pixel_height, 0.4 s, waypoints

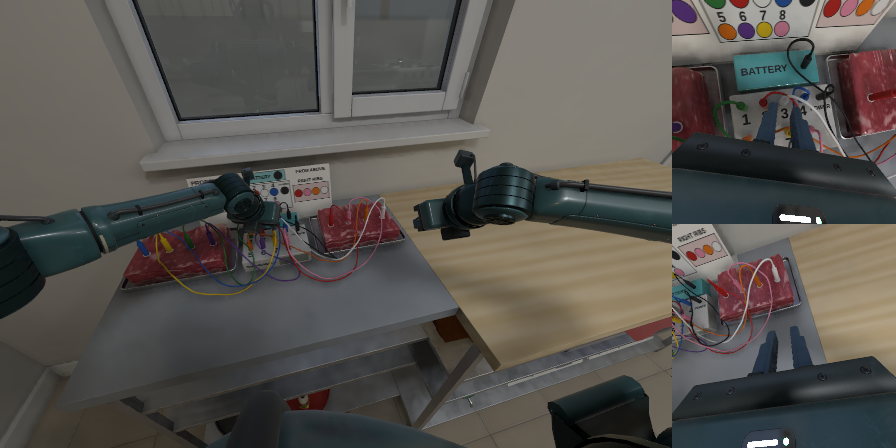R 187 324 407, -13 74 66, 98 0 19, 19. L -182 419 516, 6 82 57, 99 0 -10, 19. Base. Head -14 39. Camera 513, 0 63 78, 100 0 0

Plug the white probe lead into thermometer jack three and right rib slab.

R424221189 L272227061 B500500500
